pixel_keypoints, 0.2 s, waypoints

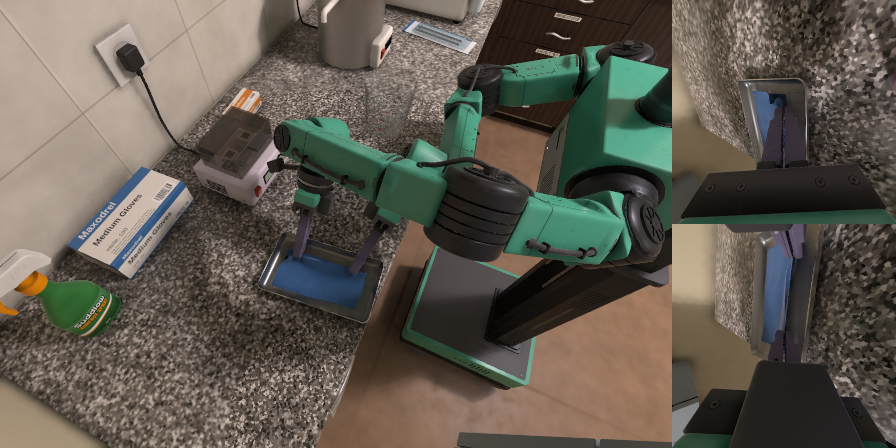R 38 82 651, -48 83 28, 21 -20 96, 2. L -74 51 671, -24 85 46, 26 -40 88, 2. Camera 1485, 0 -52 -86

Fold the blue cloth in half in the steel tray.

R551484496517566485519558507 L474458497464532504458544491
